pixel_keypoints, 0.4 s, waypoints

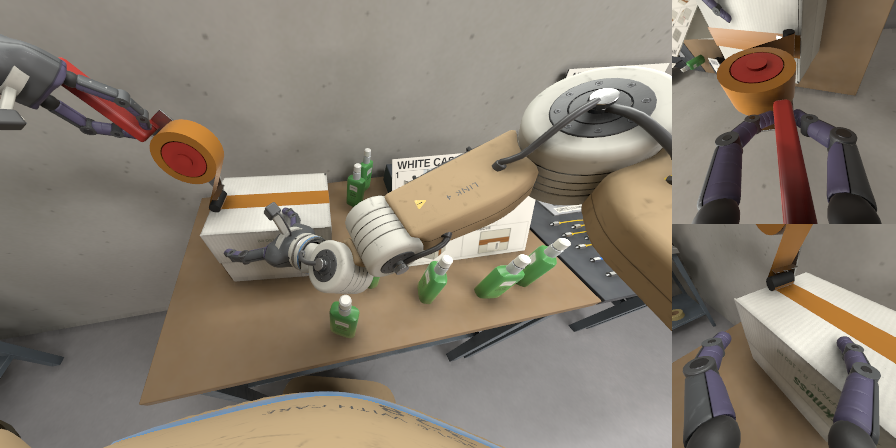R -155 15 462, -69 -19 70, 65 -59 49, 126, tips 0 -71 146, 0 72 146. L -343 -165 385, 39 18 90, -89 33 32, 15, tips 0 16 145, 0 -16 145. Base. Head 4 48. Camera 565, 0 -67 -75

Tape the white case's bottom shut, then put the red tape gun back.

R458534516398544519449488508t500499500i500496501 L157288524280363499284352505t500468481i500544470 B500500500
